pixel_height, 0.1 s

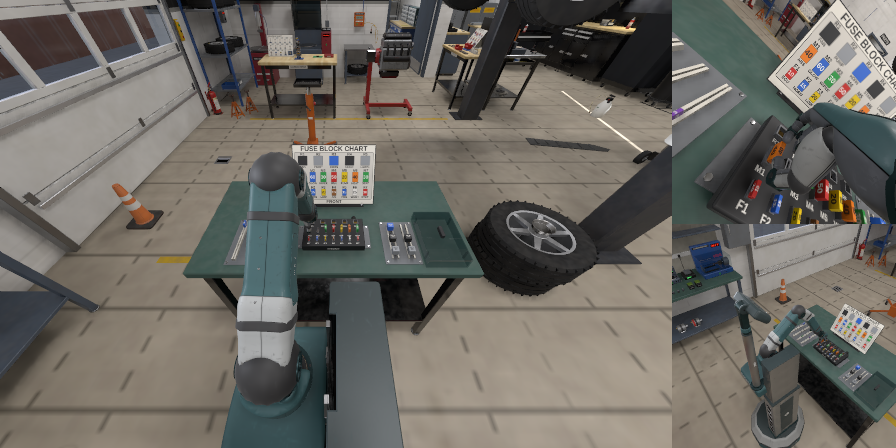R -116 742 684, 0 100 0, 3 0 100, 14, tips 17 26 108, 18 65 108, 7 45 64. Base. Head -90 47. Camera 817, 0 73 69, 100 0 0

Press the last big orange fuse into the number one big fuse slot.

R309228065500500500486t503529481i505473481m500500500 B500500500
